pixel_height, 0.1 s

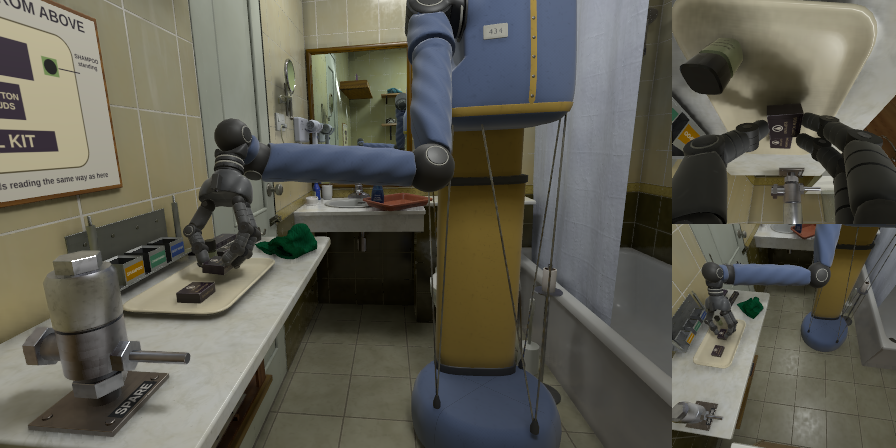R -238 202 692, -6 87 -49, 98 -3 -17, 37, tips 0 -31 176, 15 31 178, -15 28 178. Base. Camera 254, -1 21 98, 100 4 0

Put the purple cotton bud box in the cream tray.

R215258047499504494485t500502500i500496499m500500500 B500500500
